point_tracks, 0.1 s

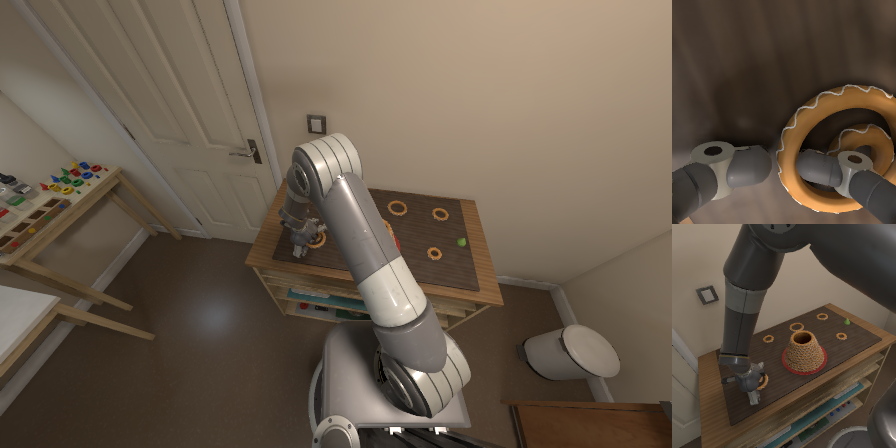R -123 97 1001, 7 50 86, 49 -77 41, 16, tips 0 -20 158, 30 124 157, 0 19 160, -30 124 157. Base. Camera 872, 0 -61 -79
0: (302.1, 232.2, 0.897)
1: (305.3, 248.0, 0.994)
2: (309.6, 241.5, 1.008)
3: (0.000, -0.020, 0.158)
4: (0.030, 0.124, 0.157)
5: (0.000, 0.019, 0.160)
6: (-0.030, 0.124, 0.157)
base: (0.000, 0.000, 0.000)

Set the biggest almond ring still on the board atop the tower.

0: (302.5, 232.0, 0.900)
1: (306.2, 247.0, 0.998)
2: (309.4, 242.1, 1.009)
3: (0.000, -0.016, 0.158)
4: (0.030, 0.125, 0.157)
5: (0.000, 0.014, 0.160)
6: (-0.030, 0.125, 0.157)
